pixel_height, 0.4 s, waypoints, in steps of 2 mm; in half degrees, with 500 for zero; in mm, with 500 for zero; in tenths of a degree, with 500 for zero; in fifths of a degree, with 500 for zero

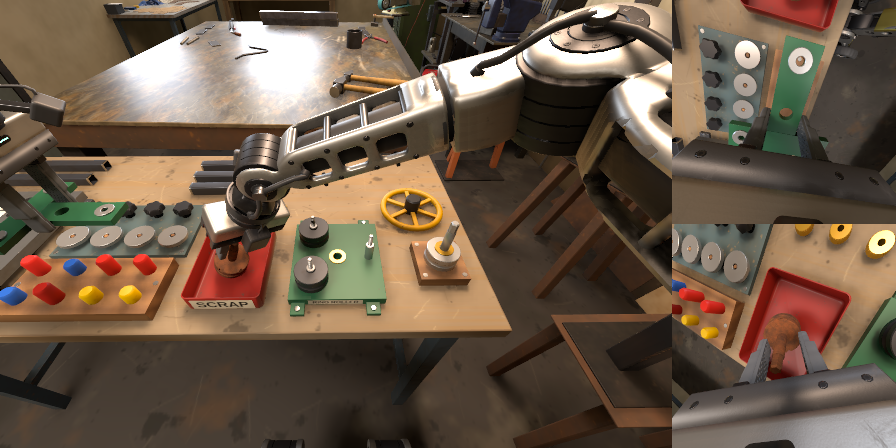R -172 359 293, -44 88 17, 76 26 60, 40. L -392 252 270, 0 100 0, 1 0 -100, 38. Base. Head 0 46. Camera 1233, 0 72 70, 100 0 0

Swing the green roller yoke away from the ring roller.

R240236455 L051210492500500500490 B500500500 E500499
